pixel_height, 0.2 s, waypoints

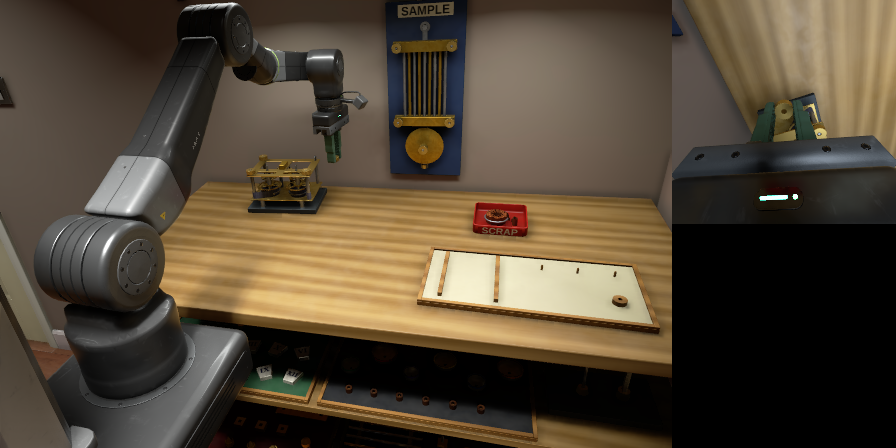R -41 449 1204, 0 100 -1, -43 0 -90, 22. Base. Camera 592, -4 47 88, 100 8 0

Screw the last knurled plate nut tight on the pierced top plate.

R318145153501421500478 B500500500
